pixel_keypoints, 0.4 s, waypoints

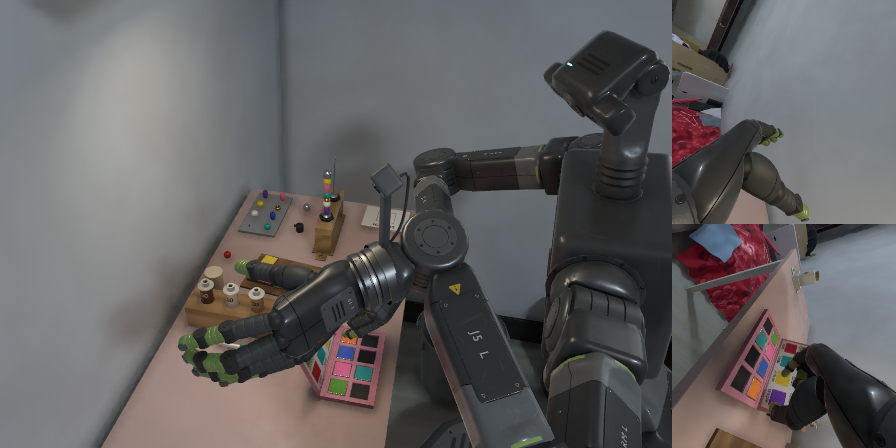R 32 179 1028, -62 47 63, -35 56 -75, 26, tips 15 18 124, 15 75 125, 6 44 74, -10 41 66, -21 40 59. L -116 81 563, -93 1 35, 28 -58 77, 96, tips 15 12 123, 21 -106 124, 4 -106 125, -13 -107 122, -28 -104 102. Base. Camera 824, 3 -80 -60

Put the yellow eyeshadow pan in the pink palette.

R540541591510563593497585596t500500500i500500500m500500501r500500499l500500500 L495625500408563500358682500 B500500500
